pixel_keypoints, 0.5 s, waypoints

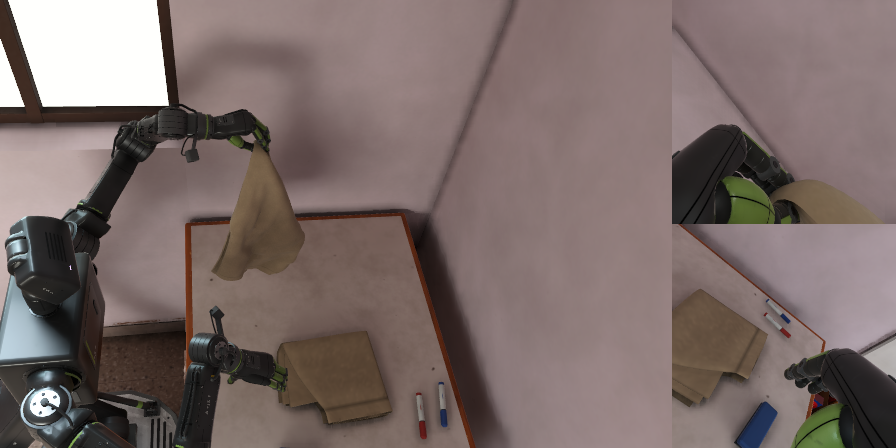R -189 366 1405, -13 63 77, 98 -4 20, 96, tips 15 -12 123, 21 106 124, 4 106 125, -13 107 122, -28 104 102. L -181 -189 1453, 52 41 75, -82 49 30, 1, tips 15 -37 125, 22 -52 126, 4 -53 127, -12 -47 122, -28 -49 109. Base. Camera 1673, 13 -63 -77

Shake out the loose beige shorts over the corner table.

R421692500396731500444724500 L391358514421399513424395514t506458477i496526487m501515492r500500500l500500500 B500499500
